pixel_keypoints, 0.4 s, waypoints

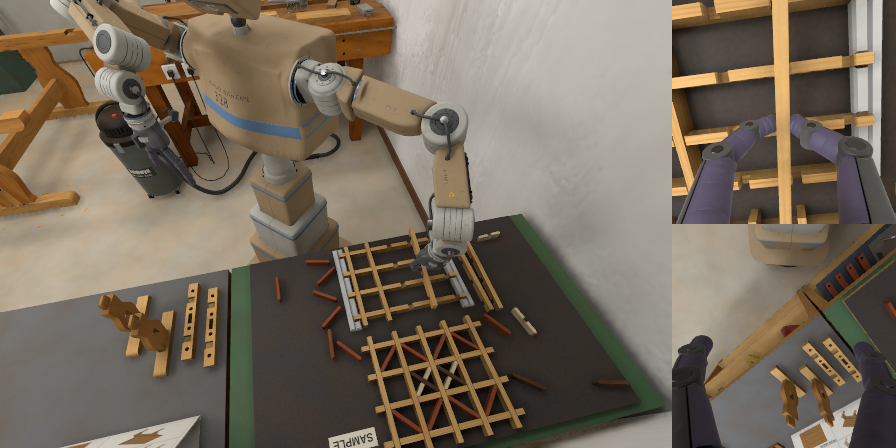R -439 -144 819, 4 61 79, 84 41 -36, 126, tips 0 -74 146, 0 74 147. L 259 129 895, 0 42 91, 99 -11 5, 5, tips 0 10 145, 0 -11 146. Base. Camera 881, -4 -61 -79

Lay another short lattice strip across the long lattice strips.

R314363500 L600544507590563506585565506t500474485i500542470 B500500500
